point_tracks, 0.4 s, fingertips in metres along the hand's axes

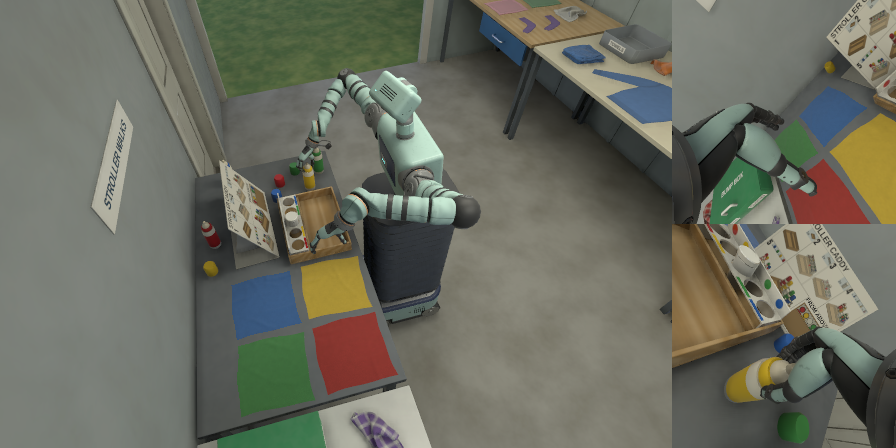R -141 -270 1822, 6 63 77, -82 47 -32, 37, tips 13 10 105, 18 59 105, 3 59 105. L -22 67 1193, 7 63 77, 97 -23 10, 81, tips 13 10 103, 18 -89 104, 3 -90 105. Base. Camera 1356, -7 -64 -77
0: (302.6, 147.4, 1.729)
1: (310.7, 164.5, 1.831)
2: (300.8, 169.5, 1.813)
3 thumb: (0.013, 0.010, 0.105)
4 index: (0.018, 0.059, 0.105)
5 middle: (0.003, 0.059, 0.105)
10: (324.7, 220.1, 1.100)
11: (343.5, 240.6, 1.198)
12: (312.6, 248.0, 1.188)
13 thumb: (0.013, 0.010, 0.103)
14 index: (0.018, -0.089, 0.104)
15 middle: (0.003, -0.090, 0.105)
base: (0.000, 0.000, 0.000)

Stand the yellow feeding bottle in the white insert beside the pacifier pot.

0: (302.3, 145.6, 1.720)
1: (309.2, 163.6, 1.820)
2: (301.8, 167.2, 1.806)
3 thumb: (0.015, 0.039, 0.098)
4 index: (0.017, 0.041, 0.100)
5 middle: (0.004, 0.047, 0.101)
